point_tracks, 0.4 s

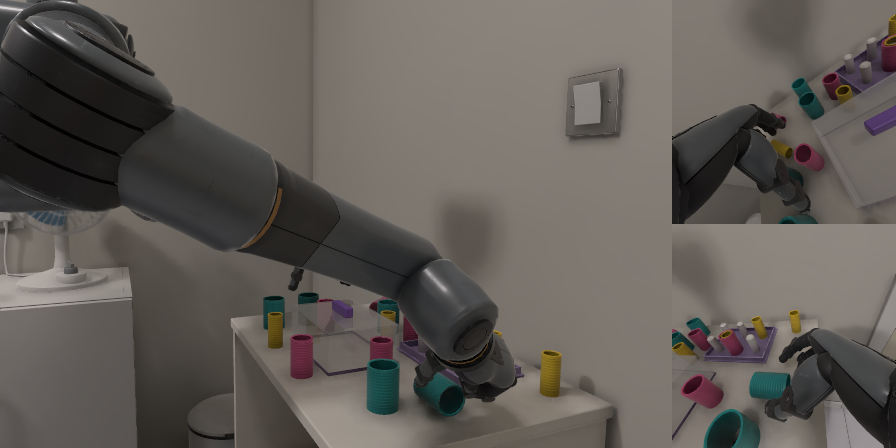R 150 201 674, -29 63 73, 95 9 30, 40, tips 17 8 123, 27 84 125, 6 43 75, -13 41 66. L -31 115 1037, -1 99 10, -87 5 -49, 96, tips 17 13 122, 29 -106 124, 6 -107 125, -18 -107 121. Camera 319, 1 -99 -10
0: (497.8, 333.9, 0.587)
1: (429.9, 377.3, 0.665)
2: (470.4, 377.5, 0.683)
3: (0.017, 0.008, 0.123)
4: (0.027, 0.084, 0.125)
5: (0.006, 0.043, 0.075)
6: (-0.013, 0.041, 0.066)
10: (319.6, 220.6, 1.025)
11: (293.0, 283.2, 1.009)
12: (344.4, 277.5, 1.066)
13: (0.017, 0.013, 0.122)
14: (0.029, -0.106, 0.124)
15: (0.006, -0.107, 0.125)
16: (-0.018, -0.107, 0.121)

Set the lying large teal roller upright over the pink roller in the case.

0: (496.4, 353.8, 0.591)
1: (431.6, 394.8, 0.670)
2: (466.0, 394.4, 0.685)
3: (0.017, 0.013, 0.123)
4: (0.026, 0.076, 0.125)
6: (-0.013, 0.040, 0.066)
10: (319.8, 220.6, 1.025)
11: (293.1, 283.3, 1.009)
12: (344.5, 277.6, 1.066)
